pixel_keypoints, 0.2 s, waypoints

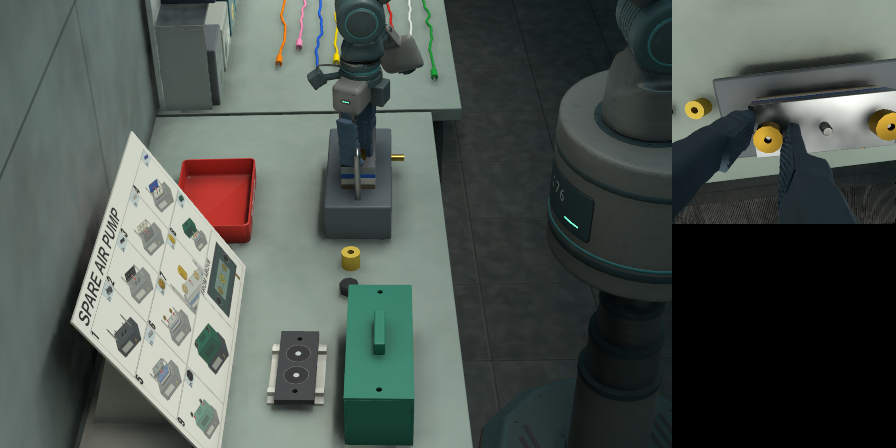R 42 -122 1843, 2 80 60, 42 -56 72, 29. Camera 1146, -2 -80 -60

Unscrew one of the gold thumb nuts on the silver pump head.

R527296498515399500539382496
